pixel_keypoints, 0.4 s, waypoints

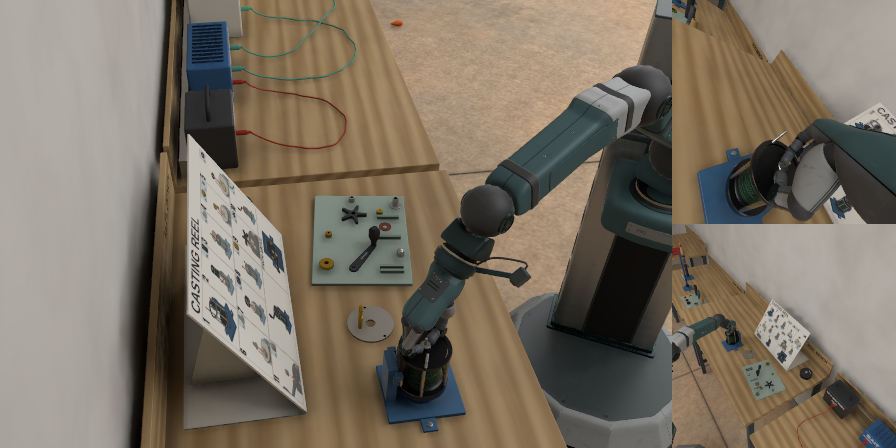R 132 191 1087, -3 76 65, -77 39 -50, 4, tips 17 32 106, 18 58 108, 6 45 62. Base. Camera 969, 0 -75 -66

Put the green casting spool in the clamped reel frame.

R594602500592675503577692498t499493500i499510499m500499504 B500500500
